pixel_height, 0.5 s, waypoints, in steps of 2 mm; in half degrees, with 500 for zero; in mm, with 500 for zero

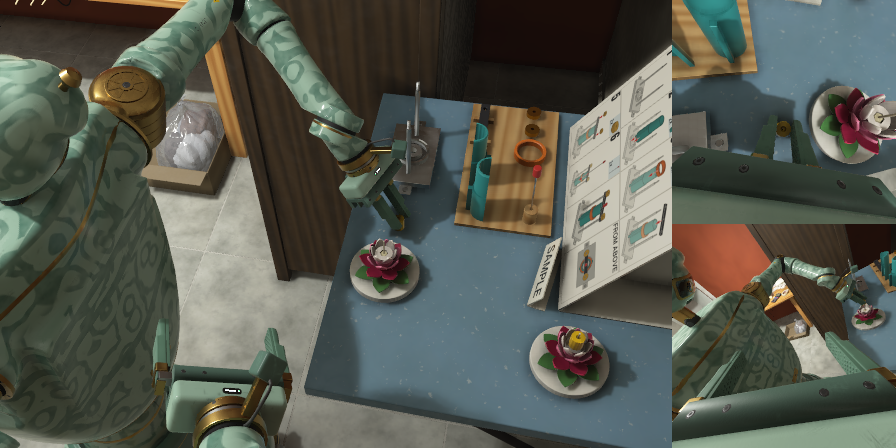R -178 723 397, -23 31 92, 91 40 9, 110. L 41 1065 813, 48 82 -32, -55 0 -83, 20. Camera 1946, -5 80 60, 100 7 0

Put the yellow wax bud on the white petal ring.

R217336612 L384213479500517500480
